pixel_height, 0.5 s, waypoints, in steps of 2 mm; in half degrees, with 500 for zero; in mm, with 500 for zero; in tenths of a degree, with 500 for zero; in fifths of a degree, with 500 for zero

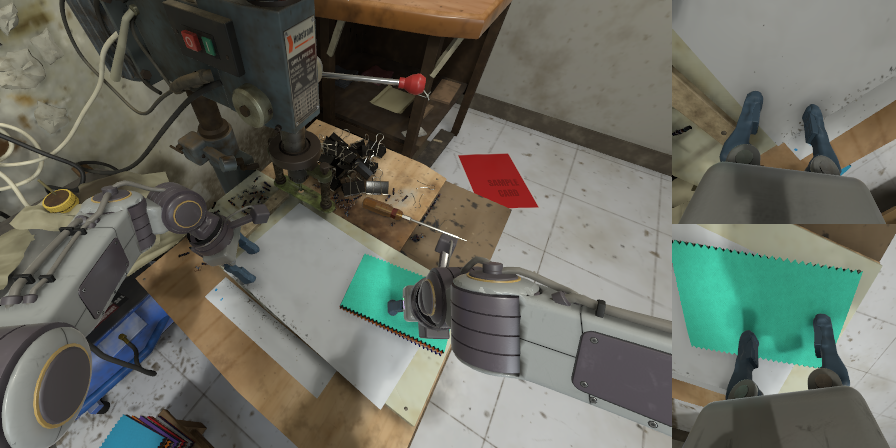R 132 479 174, 0 96 28, 100 0 -3, 62. L -163 498 268, 35 94 2, 4 0 -100, 46. Base. Head -3 54. Camera 1126, 0 81 58, 100 0 0

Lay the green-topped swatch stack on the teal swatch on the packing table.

R441330322495506499501 L249264312499499500501
